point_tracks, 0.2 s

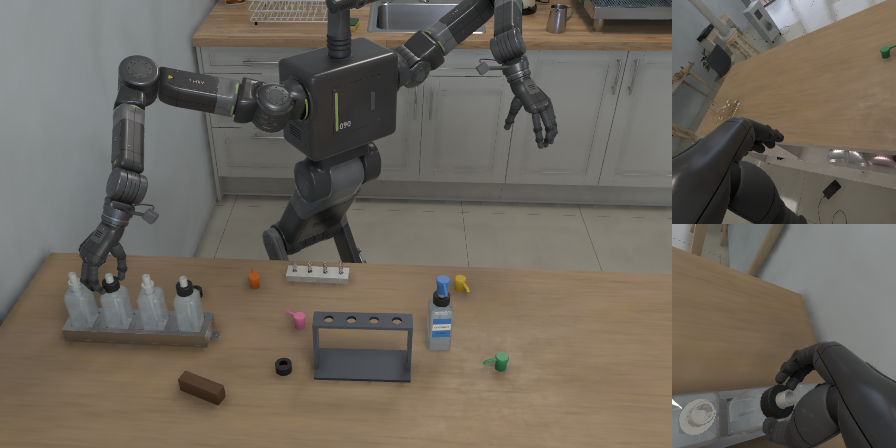R -509 129 1556, 3 81 59, -64 46 -61, 40, tips 16 20 124, 24 75 125, 6 74 125, -10 43 56, -22 42 51. L 475 -226 1740, 2 82 57, -57 -46 68, 96, tips 15 12 123, 21 -106 124, 4 -106 125, -13 -107 122, -28 -104 102. Base. Camera 2014, -2 -82 -57
0: (97.0, 237.7, 1.486)
1: (120.1, 273.6, 1.574)
2: (97.8, 287.1, 1.538)
3: (0.016, 0.020, 0.124)
4: (0.024, 0.075, 0.125)
5: (0.006, 0.074, 0.125)
6: (-0.010, 0.043, 0.056)
7: (-0.022, 0.042, 0.051)
10: (530.4, 89.0, 1.671)
11: (506.8, 124.9, 1.779)
12: (541.5, 142.2, 1.700)
13: (0.015, 0.012, 0.123)
14: (0.021, -0.106, 0.124)
15: (0.004, -0.106, 0.125)
16: (-0.013, -0.107, 0.122)
17: (-0.028, -0.104, 0.102)
base: (0.000, 0.000, 0.000)

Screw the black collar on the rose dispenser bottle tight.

0: (96.3, 237.4, 1.485)
1: (117.0, 272.3, 1.577)
2: (99.8, 288.5, 1.532)
3: (0.015, 0.019, 0.124)
5: (0.006, 0.075, 0.125)
6: (-0.010, 0.042, 0.060)
7: (-0.021, 0.039, 0.056)
10: (530.5, 89.1, 1.671)
11: (506.8, 124.9, 1.779)
12: (541.5, 142.2, 1.700)
